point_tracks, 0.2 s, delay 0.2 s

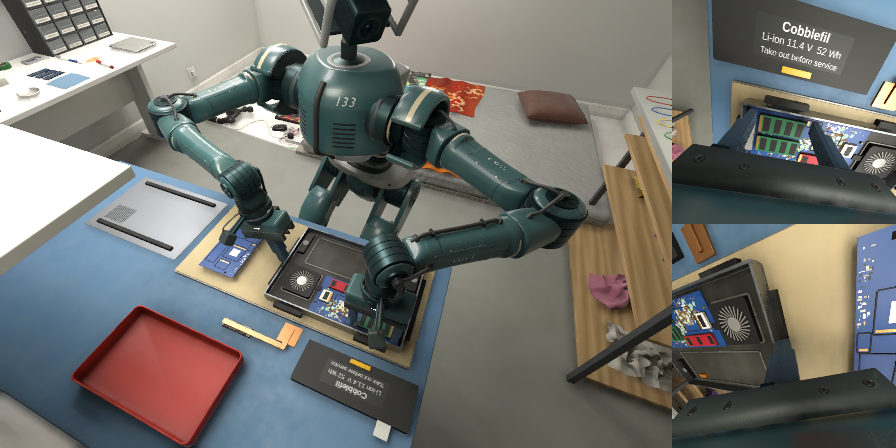R -122 73 756, 30 75 60, -87 -5 49, 0. L 73 196 622, 0 68 73, -92 -30 27, 73. Base. Camera 637, 0 -69 -73
0: (259.5, 215.1, 0.684)
1: (285.5, 254.9, 0.751)
2: (278.7, 254.1, 0.761)
10: (380.0, 292.5, 0.534)
11: (350.7, 316.7, 0.635)
12: (397.0, 335.2, 0.609)
base: (0.000, 0.000, 0.000)

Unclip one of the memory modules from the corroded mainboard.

0: (261.8, 216.0, 0.685)
1: (288.3, 255.8, 0.750)
2: (281.4, 255.1, 0.760)
10: (379.2, 294.5, 0.538)
11: (350.6, 318.3, 0.638)
12: (396.8, 336.4, 0.613)
